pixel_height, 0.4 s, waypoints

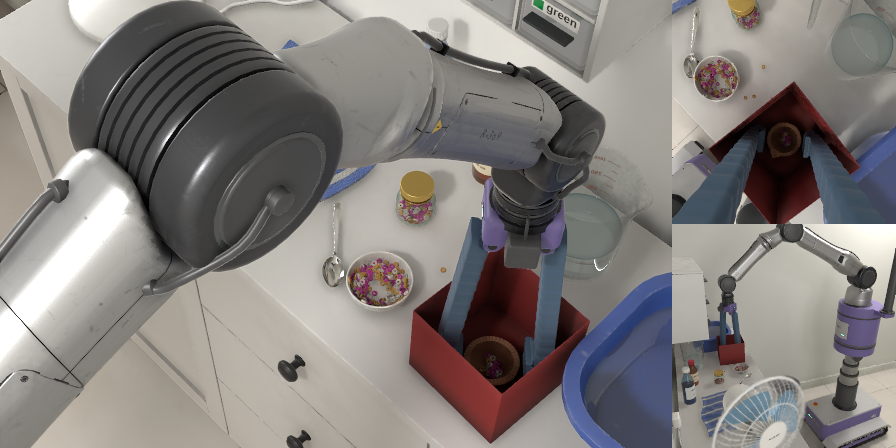R 169 1159 640, 0 100 -1, 100 0 -8, 75. Camera 1191, -1 81 59, 100 1 0

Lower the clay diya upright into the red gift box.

R501291187500500500500
